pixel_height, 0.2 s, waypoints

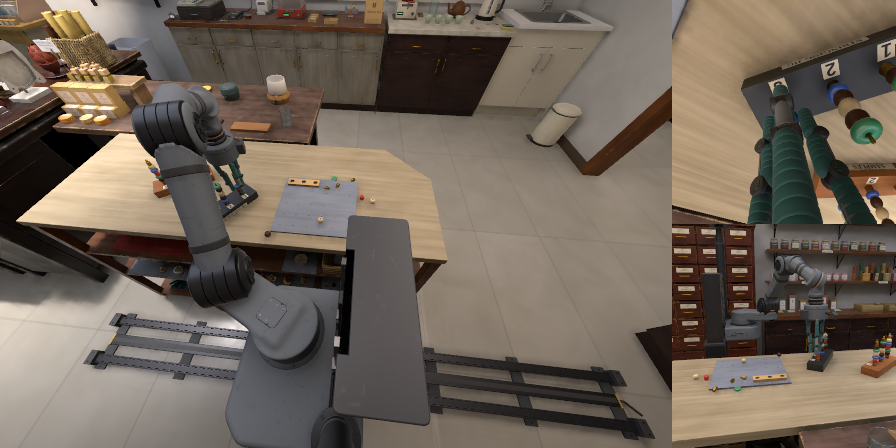R -357 581 596, -2 100 4, -27 3 -96, 29. Camera 661, 0 81 59, 100 0 0

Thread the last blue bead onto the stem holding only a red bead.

R238185080500500500510
